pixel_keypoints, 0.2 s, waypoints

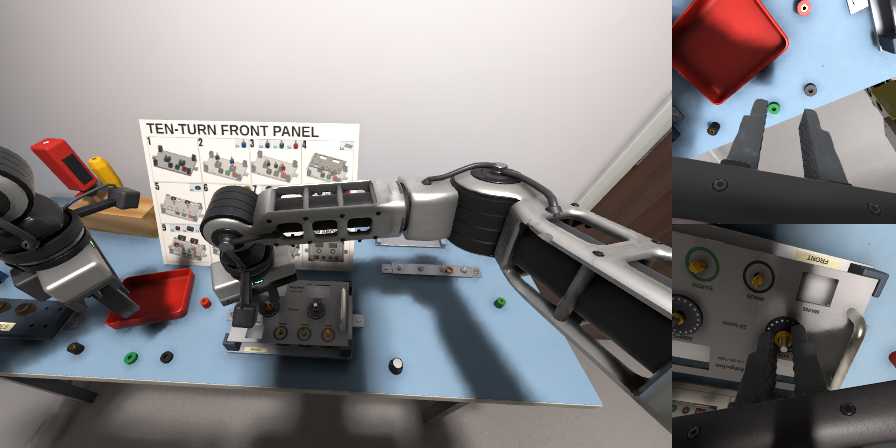R -119 140 449, 0 70 72, -92 28 -27, 14. L -311 111 371, 0 70 72, 76 47 -46, 28. Base. Head 0 46. Camera 475, 0 -70 -72

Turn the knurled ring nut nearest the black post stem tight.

R415557502439619488424616515 L223535500293628500281598500 B500500500
